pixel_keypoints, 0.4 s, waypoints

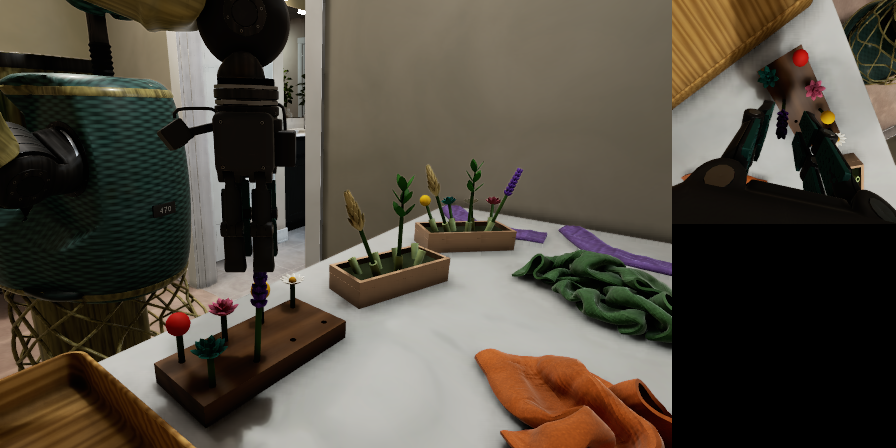R -94 27 451, -2 96 29, -7 -29 96, 36. Camera 334, 2 -96 -29

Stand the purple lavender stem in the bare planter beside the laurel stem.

R413437530414605530420574527
